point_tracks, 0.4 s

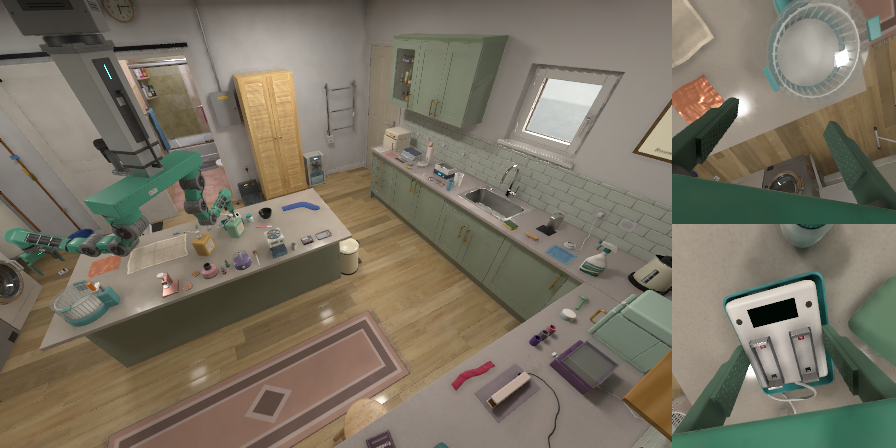R -936 -67 2289, 4 78 63, 59 49 -64, 84. L -1693 253 1498, 4 78 63, -25 62 -75, 104. Base. Camera 2287, -4 -78 -63
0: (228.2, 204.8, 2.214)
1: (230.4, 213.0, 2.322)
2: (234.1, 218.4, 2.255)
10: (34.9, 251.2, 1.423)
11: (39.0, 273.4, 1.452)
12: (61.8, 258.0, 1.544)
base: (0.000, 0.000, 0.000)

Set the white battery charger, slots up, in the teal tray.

0: (228.3, 205.4, 2.218)
1: (230.7, 213.9, 2.323)
2: (234.0, 218.6, 2.264)
10: (35.0, 251.3, 1.423)
11: (39.2, 273.5, 1.452)
12: (61.9, 258.1, 1.545)
